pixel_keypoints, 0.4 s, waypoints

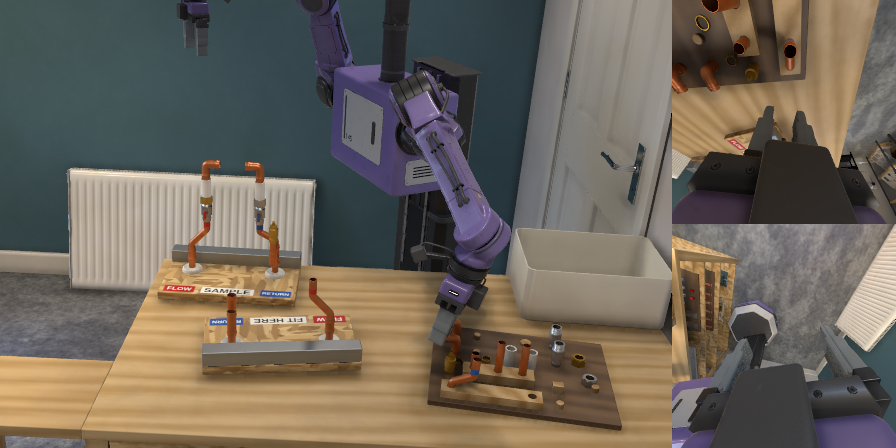R -377 -476 2152, -4 91 40, -46 -38 80, 94. L 187 193 1431, -28 86 43, -41 30 -86, 28. Base. Camera 878, 4 -91 -41

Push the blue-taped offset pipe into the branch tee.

R359167500367242500354229500 L646612499621705497622683499 B500500500
